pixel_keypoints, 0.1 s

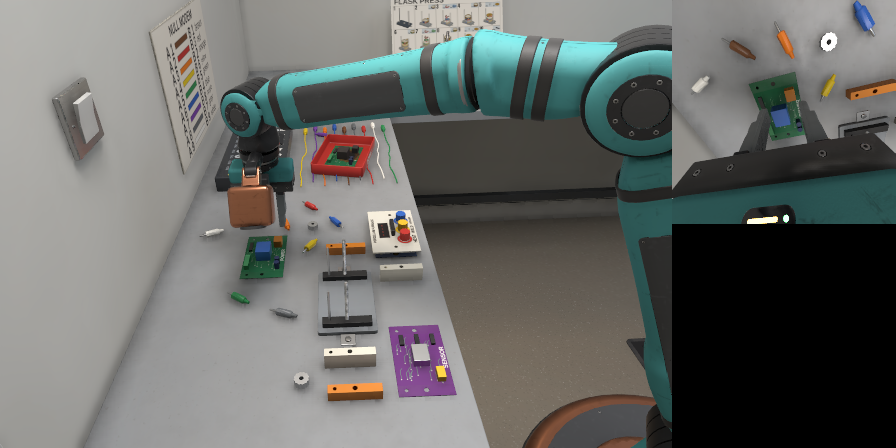R -129 -9 920, 4 83 56, 100 -3 -2, 41. Base. Camera 1372, -4 -83 -56

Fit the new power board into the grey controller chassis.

R417433481410516482442514483 B500500500
